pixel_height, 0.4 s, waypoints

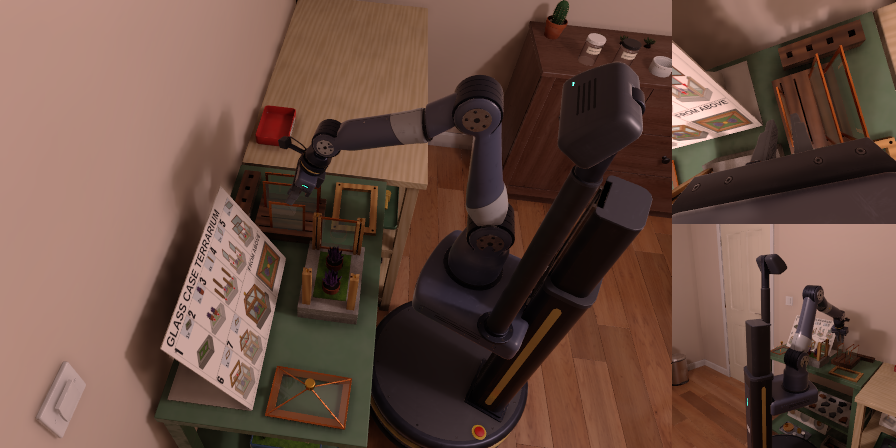R -66 977 906, -40 91 2, 11 2 99, 22. Base. Camera 1143, 4 77 64, 100 -5 0

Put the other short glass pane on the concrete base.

R285208113500500500500 B500500500
